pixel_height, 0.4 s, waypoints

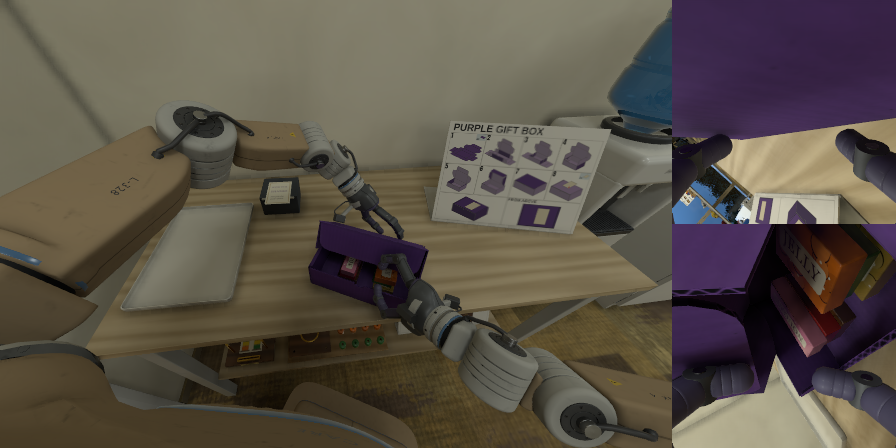R 86 413 257, -47 38 79, -14 86 -49, 34, tips 0 -26 130, 0 25 130. L 137 429 394, 63 73 -27, -36 58 73, 68, tips 0 43 144, 0 -42 144. Base. Head 19 45. Camera 517, 0 71 70, 100 0 0

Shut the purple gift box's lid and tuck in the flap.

R374282074520499495515t500493502i500509501 L387234083511505502499t500500500i500500500 B500500500 E499500
